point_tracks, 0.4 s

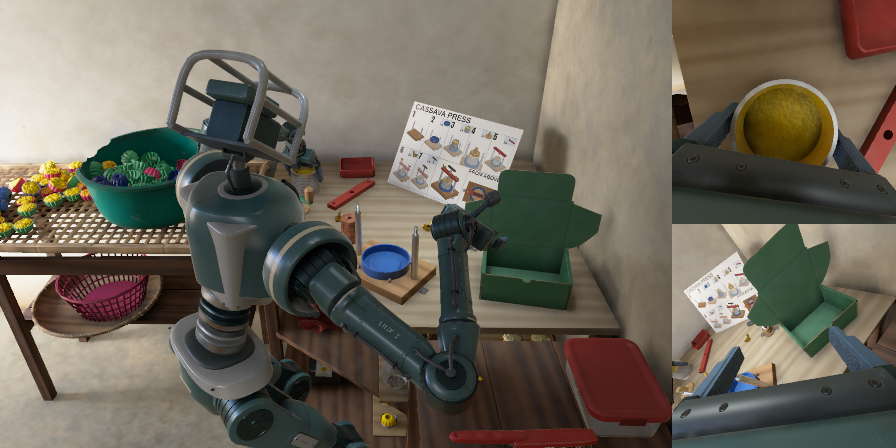R 321 5 1270, 49 -1 87, 73 55 -40, 110. L -108 -173 2031, 19 61 77, 91 20 -37, 108. Base. Camera 986, -4 -85 -53
0: (463.4, 226.3, 1.165)
1: (455.4, 209.6, 1.296)
2: (504.0, 241.9, 1.244)
10: (296.6, 150.7, 1.938)
11: (320.8, 177.4, 2.007)
12: (288.9, 171.5, 2.055)
base: (0.000, 0.000, 0.000)

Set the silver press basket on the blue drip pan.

0: (463.4, 226.3, 1.165)
1: (455.4, 209.6, 1.296)
2: (504.0, 242.0, 1.244)
10: (296.7, 150.4, 1.938)
11: (318.6, 176.6, 2.011)
12: (291.1, 171.7, 2.051)
